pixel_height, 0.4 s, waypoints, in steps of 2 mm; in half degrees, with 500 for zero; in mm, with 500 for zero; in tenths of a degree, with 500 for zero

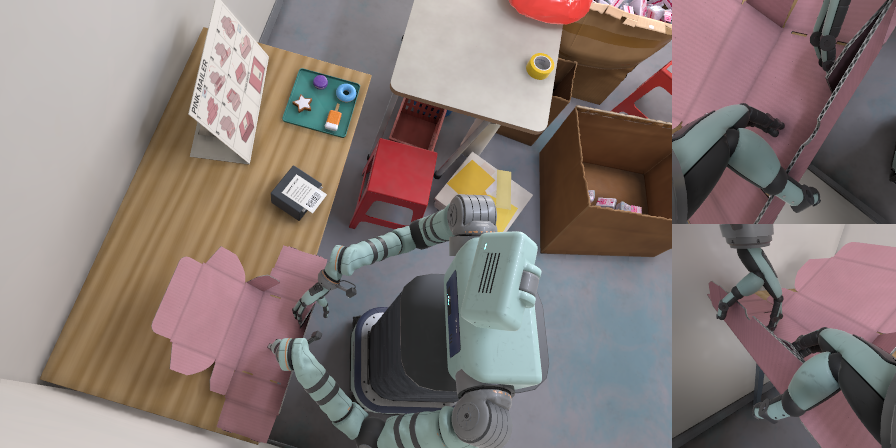R 62 1544 291, 9 82 -57, -97 -6 -23, 61, tips 13 3 105, 17 77 105, 3 76 105. L 1 1547 182, 34 91 -22, 78 -40 -48, 81, tips 13 6 102, 18 -88 105, 4 -86 105. Base. Camera 2380, 8 93 35, 100 -8 0

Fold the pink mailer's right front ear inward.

R314318418501498496499t500500500i501498500m500501501 L289356413499500498499t500500500i500499500m499480496 B500500500
